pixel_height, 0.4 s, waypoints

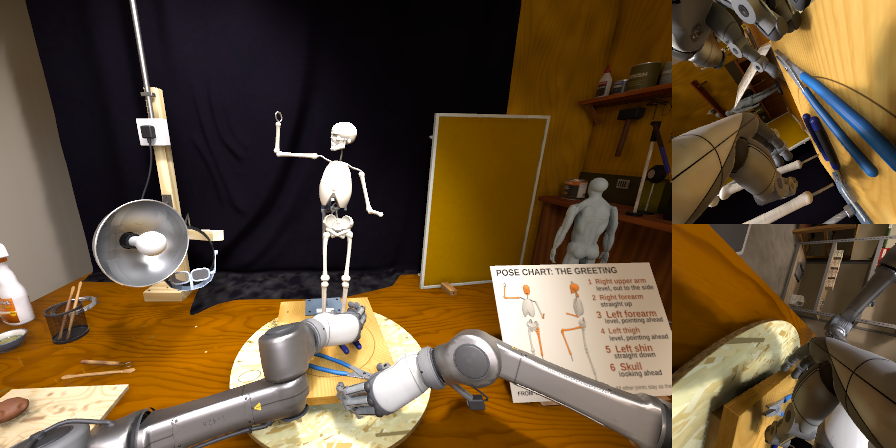R 63 466 454, -39 53 75, -80 20 -57, 79, tips 11 3 134, 25 99 135, 0 99 136, -13 100 131. L 15 398 597, 0 20 98, -100 -4 1, 24, tips 15 -31 134, 25 -71 136, 6 -71 136, -11 -72 131. Base. Head 0 15. Camera 542, 0 26 97, 100 0 0

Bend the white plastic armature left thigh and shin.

R366391057500499492508t500501500i500500500m522516499r501500500 L341311138500500500501t500500501i500500500m500500500 B500500500
